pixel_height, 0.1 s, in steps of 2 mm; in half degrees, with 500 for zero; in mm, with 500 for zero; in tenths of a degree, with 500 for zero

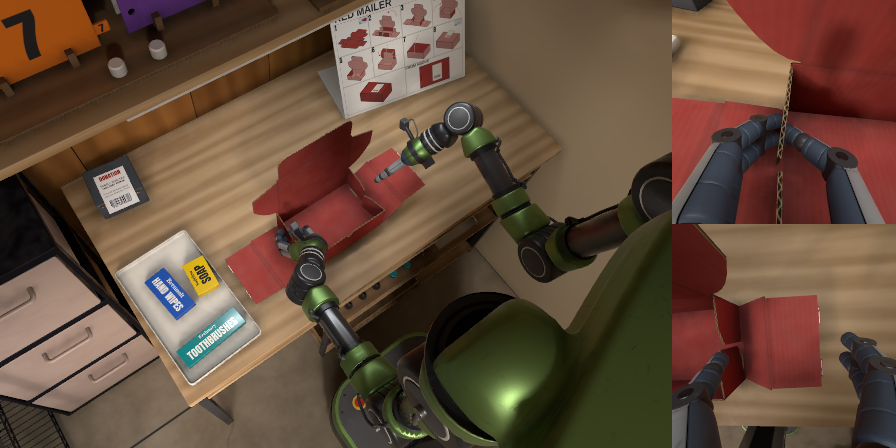R 255 1157 711, -22 95 21, 78 4 62, 123, tips 0 -71 145, 12 69 146, -12 69 146. L -28 1245 545, -46 65 61, 79 -1 61, 0, tips 0 5 143, 12 -8 146, -12 -9 147. Base. Camera 2094, 7 90 42, 100 -8 0

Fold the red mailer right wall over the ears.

R410155466508500507501t500499500i500501500m500501500 L287235420504501503500t500478487i500522489m500523488 B500500500
